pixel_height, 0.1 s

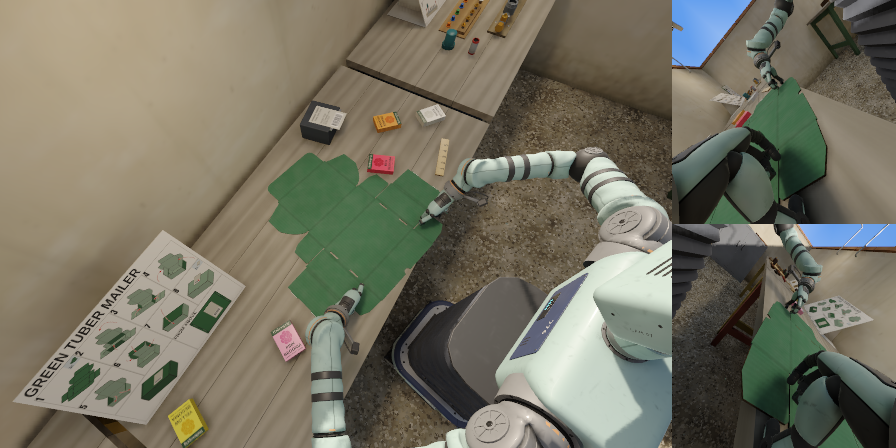R 257 934 415, -15 98 -9, -84 -18 -51, 30, tips 13 10 91, 13 68 91, 5 37 62. L 12 934 161, 8 98 16, -48 18 -86, 30, tips 13 -10 91, 13 -69 91, 5 -37 62. Base. Camera 937, -4 92 40, 100 4 0

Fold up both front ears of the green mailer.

R426221000500500500501t501500500i500500500m500500501 L355299000500500500501t500500500i499500500m500500500 B500500500
